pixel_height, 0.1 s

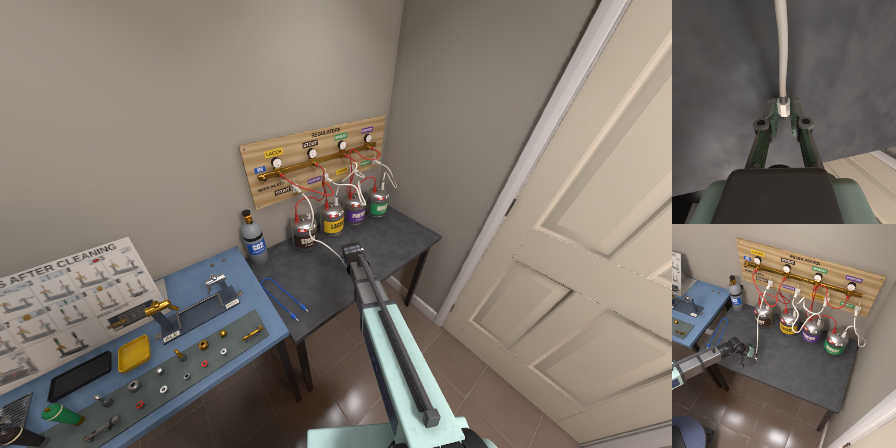R 70 837 720, 3 91 42, 68 -33 66, 15. Head -4 38. Camera 865, 0 62 79, 100 0 0

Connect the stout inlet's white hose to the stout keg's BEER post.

R349267029500500500485 E499500
